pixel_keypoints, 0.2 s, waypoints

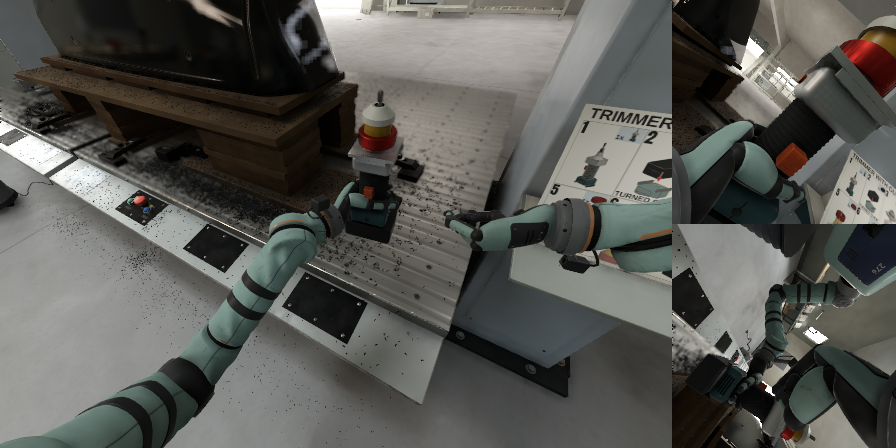R 171 -15 388, -45 -40 80, -88 36 -31, 0, tips 18 37 67, 15 40 104, 5 36 63. L 101 -58 493, 100 -5 -1, 3 70 -72, 21, tips 7 -11 106, 21 -47 99, 4 -42 99. Base. Head 11 34. Camera 578, -4 -72 -70

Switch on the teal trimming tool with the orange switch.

R708529448622466462612473461t500500500i500501501m500499500 L488443466554445479552433459t504482500i497512495m500509494 B500500500
